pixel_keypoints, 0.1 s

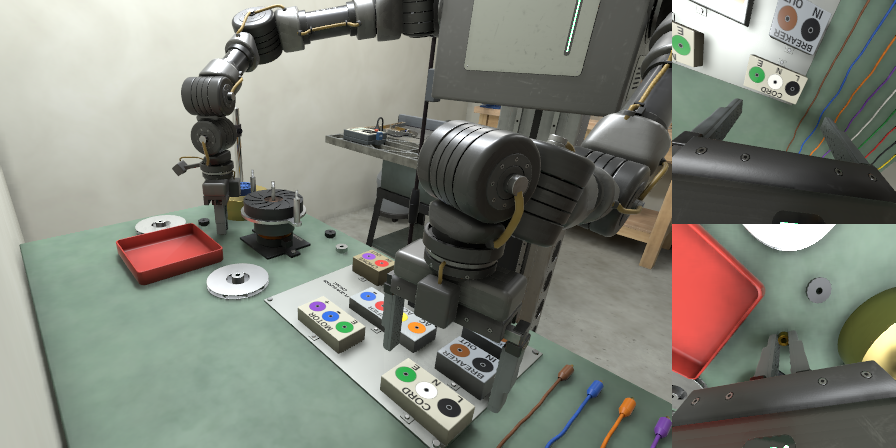R -260 6 905, -4 92 40, -10 -40 91, 14. L 108 146 410, -3 92 40, 74 29 -60, 110. Base. Camera 1253, 3 -92 -40

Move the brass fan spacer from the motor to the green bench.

R382428501385510494387497507 L621556500 B500500500
